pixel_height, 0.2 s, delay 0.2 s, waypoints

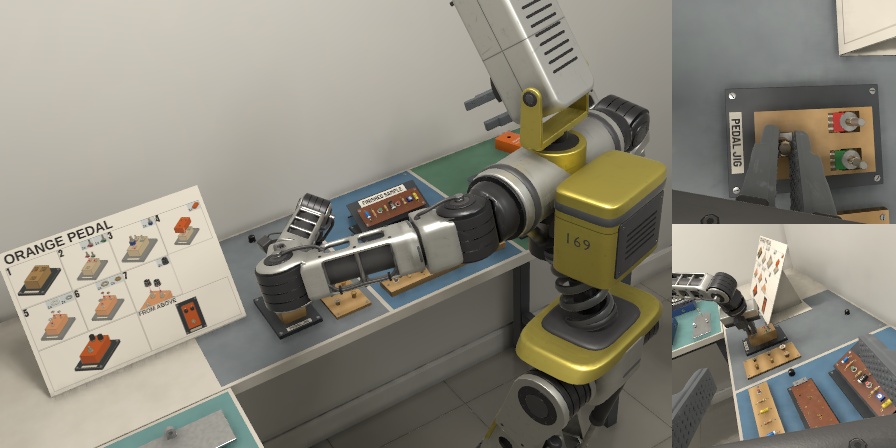R 220 676 1448, -95 23 -20, -20 3 98, 110. L -228 922 1202, -40 91 -7, -21 -2 98, 10. Base. Camera 982, -7 53 84, 99 14 0

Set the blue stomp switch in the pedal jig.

R479113307 L287296060500500500520 B500500500
